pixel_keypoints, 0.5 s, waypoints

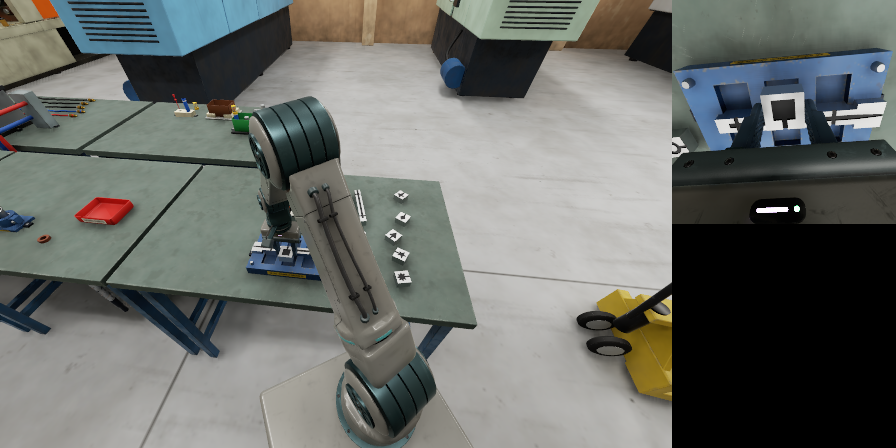R -159 87 821, 0 69 72, -99 -9 8, 44. Base. Camera 735, 0 -70 -72

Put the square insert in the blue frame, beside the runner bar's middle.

R446509525460546523443544522 B500500500
